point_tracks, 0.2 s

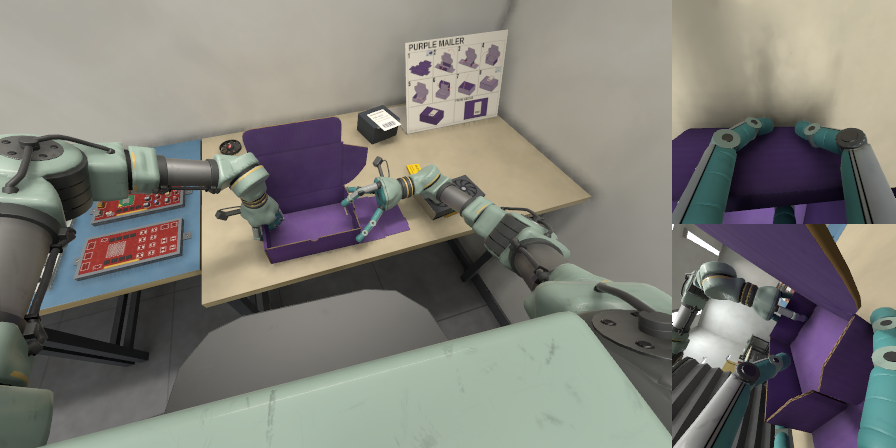R 29 -57 686, -96 26 -6, 9 54 84, 119, tips 0 0 147, 90 48 136, -89 48 136. L -198 12 728, -4 48 88, -74 -61 29, 21, tips 0 23 146, 21 -10 149, -8 -3 141. Base. Head -13 55. Camera 627, 0 -57 -82
0: (387.6, 191.0, 0.693)
1: (344.2, 185.1, 0.627)
2: (347.1, 216.6, 0.744)
3: (0.000, 0.000, 0.147)
4: (0.090, 0.048, 0.136)
5: (-0.089, 0.048, 0.136)
10: (257.1, 204.8, 0.623)
11: (262.0, 222.9, 0.734)
12: (271.2, 231.5, 0.722)
13: (0.000, 0.023, 0.146)
14: (0.021, -0.010, 0.149)
15: (-0.008, -0.003, 0.141)
base: (0.000, 0.000, 0.000)
head: (-0.221, 0.964)

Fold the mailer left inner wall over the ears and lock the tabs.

0: (386.3, 191.6, 0.694)
1: (343.3, 187.5, 0.633)
2: (345.6, 215.7, 0.737)
4: (0.077, 0.045, 0.144)
5: (-0.078, 0.045, 0.143)
10: (258.1, 204.4, 0.631)
11: (264.9, 225.7, 0.738)
12: (270.7, 230.9, 0.730)
13: (0.000, 0.020, 0.145)
14: (0.014, -0.013, 0.148)
15: (0.001, 0.001, 0.136)
head: (-0.219, 0.963)
